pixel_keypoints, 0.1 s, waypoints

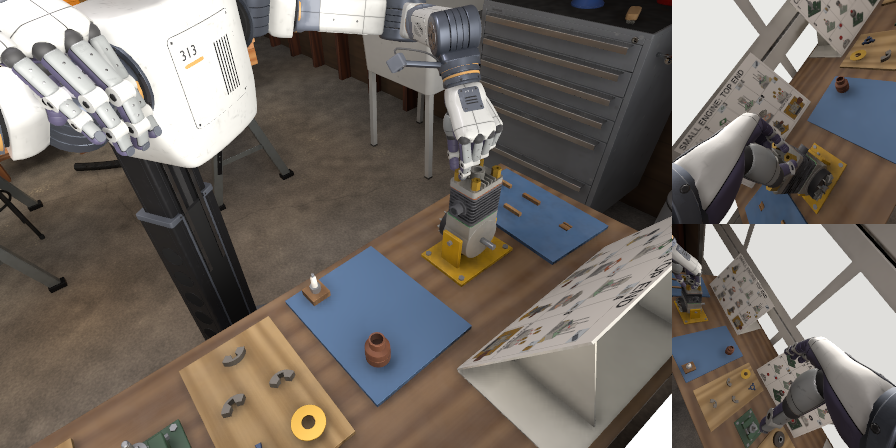R -221 -96 402, 11 74 66, 91 20 -37, 96, tips 15 -12 123, 21 106 124, 4 106 125, -13 107 122, -28 104 102. L 215 -97 751, 11 74 67, -18 -65 74, 6, tips 18 -32 124, 15 -62 125, 7 -45 63, -10 -43 55, -22 -42 51. Base. Camera 668, -10 -74 -67

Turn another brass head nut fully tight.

R189137502 L628318498619406500626421495t500501500i500499500m500500501r500501500l501501501 B500500500
